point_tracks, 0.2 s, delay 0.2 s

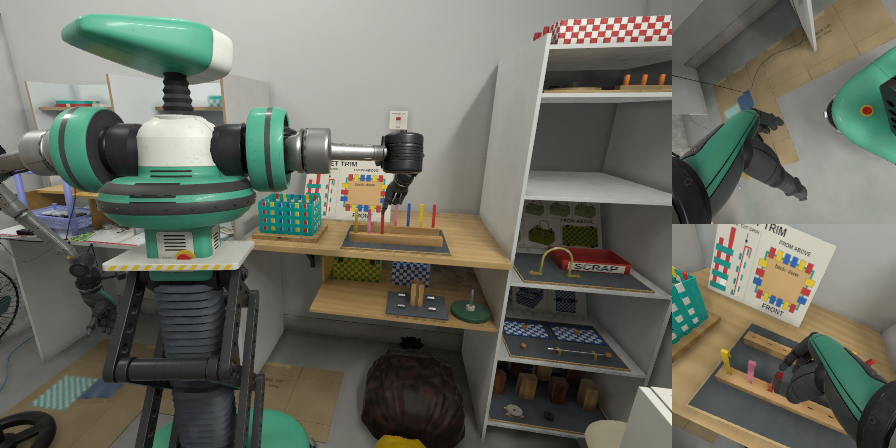R 180 -57 1323, -34 88 34, 17 -29 94, 7, tips 15 31 125, 15 63 126, 6 44 74, -10 41 65, -21 40 60. L -723 331 1083, 0 98 -22, 2 -22 -98, 96, tips 15 12 123, 21 -106 124, 4 -106 125, -13 -107 122, -28 -104 102. Base. Camera 1281, 0 -95 -30
0: (395.9, 178.6, 1.282)
1: (382.9, 208.8, 1.310)
2: (383.2, 207.0, 1.335)
3: (0.015, 0.031, 0.125)
4: (0.015, 0.063, 0.126)
5: (0.006, 0.044, 0.074)
6: (-0.010, 0.041, 0.065)
7: (-0.021, 0.040, 0.060)
10: (105.6, 291.0, 1.109)
11: (87.4, 332.3, 1.026)
12: (111.2, 329.3, 1.140)
13: (0.015, 0.012, 0.123)
14: (0.021, -0.106, 0.124)
15: (0.004, -0.106, 0.125)
16: (-0.013, -0.107, 0.122)
17: (-0.028, -0.104, 0.102)
base: (0.000, 0.000, 0.000)

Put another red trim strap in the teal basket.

0: (395.8, 180.5, 1.285)
1: (382.8, 210.7, 1.313)
2: (383.2, 208.8, 1.338)
5: (0.006, 0.044, 0.075)
6: (-0.010, 0.041, 0.066)
10: (105.6, 291.0, 1.109)
11: (87.4, 332.3, 1.026)
12: (111.1, 329.3, 1.140)
